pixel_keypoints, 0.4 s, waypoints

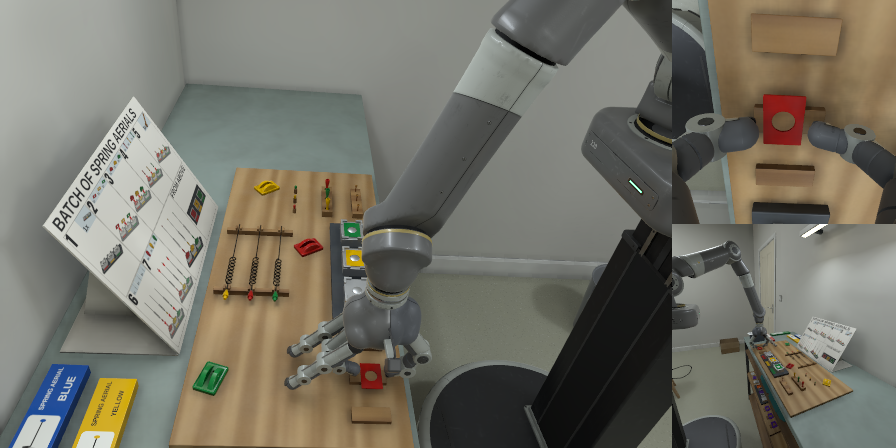R 57 237 819, -8 79 61, -100 -4 -7, 37, tips 0 -31 158, 30 125 157, 0 29 160, -30 124 158. Base. Camera 708, 8 -79 -60

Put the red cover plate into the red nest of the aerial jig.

R543649506549724505518723505t500503500i500500500m500498500r500501500 B500500500
